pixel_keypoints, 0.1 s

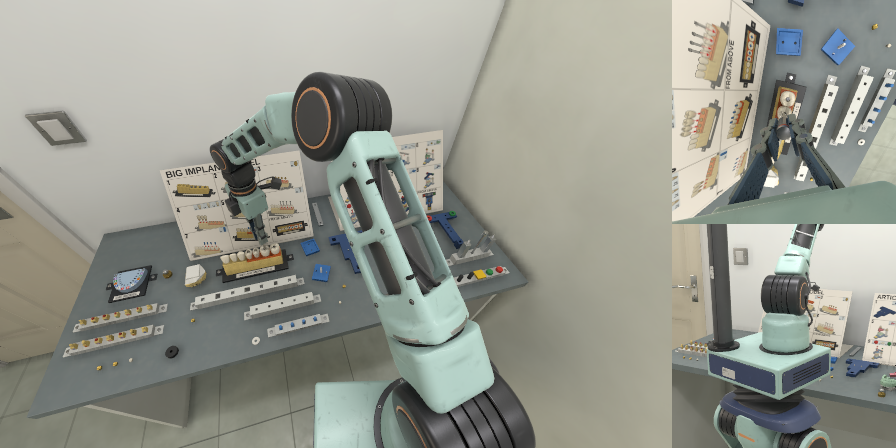R -225 35 781, 0 67 74, 68 54 -49, 17. Base. Camera 741, 0 -67 -74

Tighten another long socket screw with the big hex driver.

R414472499421515491427517508 B500500500
